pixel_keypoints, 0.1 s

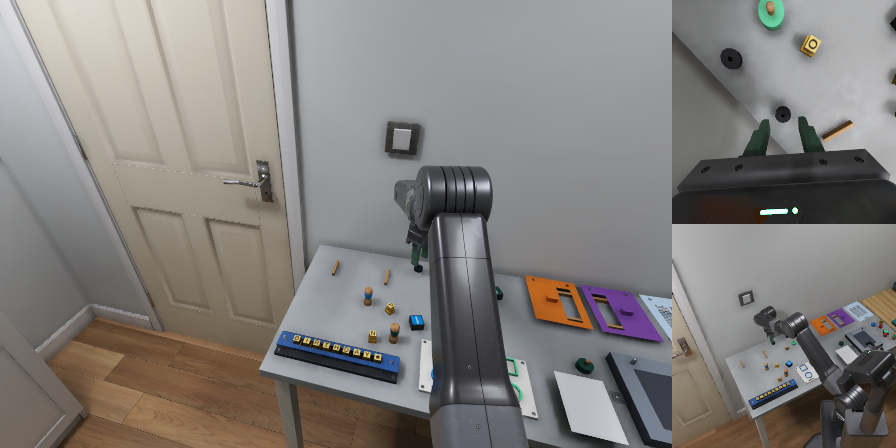R 254 102 1001, 0 82 57, -73 39 -57, 40. Base. Camera 1507, 0 -82 -57

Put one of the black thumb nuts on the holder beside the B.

R589500500588542501576555500 B500500500
